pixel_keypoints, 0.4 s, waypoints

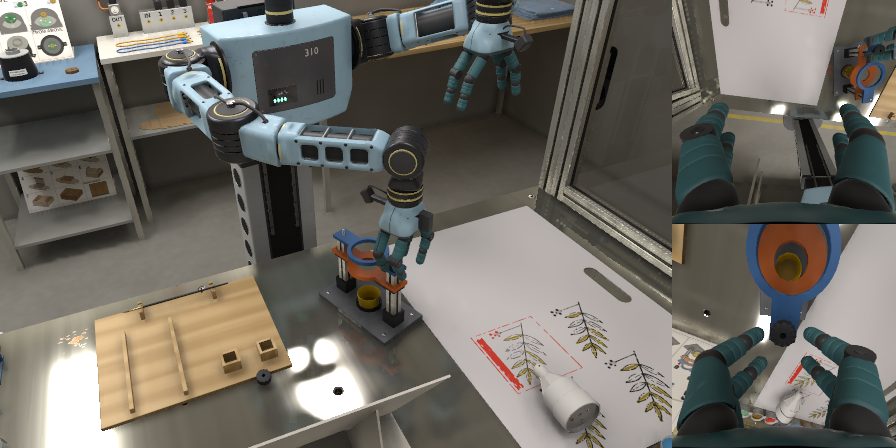R 121 68 979, 5 82 57, 66 -45 60, 40, tips 19 -28 131, 19 28 131, -19 28 131, -19 -28 131. L 275 -246 1014, 4 82 57, -87 31 -38, 112, tips 19 66 131, 19 -66 131, -19 -66 131, -19 66 131. Base. Camera 794, -4 -82 -57

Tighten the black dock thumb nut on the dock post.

R568462516573557512560533518t500500500i500500500m500500500r500500500 L653206500617315500671293500 B500500500
